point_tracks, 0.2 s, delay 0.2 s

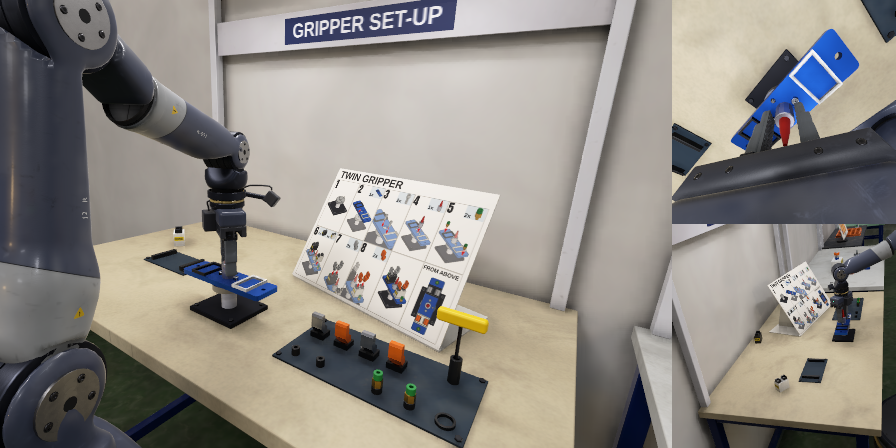R -211 83 728, -5 97 25, 44 25 -86, 31. Base. Camera 373, 5 -96 -26
0: (226.4, 205.3, 0.698)
1: (225.5, 260.5, 0.750)
2: (230.5, 269.5, 0.706)
base: (0.000, 0.000, 0.000)

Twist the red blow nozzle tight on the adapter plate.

0: (226.5, 205.6, 0.698)
1: (227.1, 263.4, 0.736)
2: (229.0, 267.0, 0.719)
